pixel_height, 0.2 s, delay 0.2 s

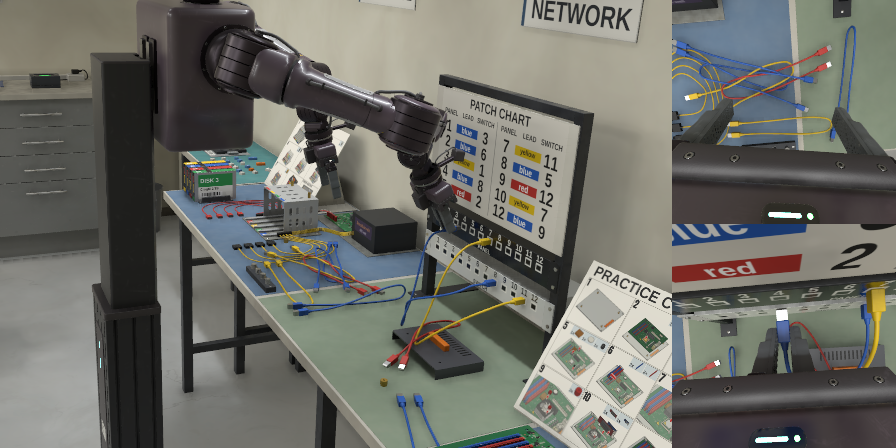R 279 563 1723, 44 88 19, 41 -1 -91, 13. L 10 547 1951, 24 97 6, 25 0 -97, 110. Base. Camera 805, 1 31 95, 100 -4 0

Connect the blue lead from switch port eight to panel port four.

R448224242500500500487 L329186258 B500500500
